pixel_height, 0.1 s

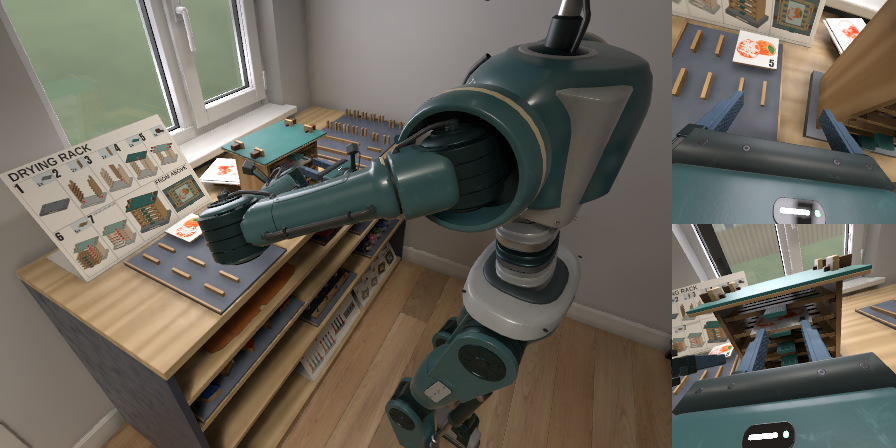R -82 488 924, -79 0 62, 62 0 79, 46. L -233 539 791, -63 62 47, 58 -3 82, 106. Base. Camera 654, -1 60 80, 100 2 0

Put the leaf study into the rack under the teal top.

R307166166500500500500 L230211101499496501500 B500500500
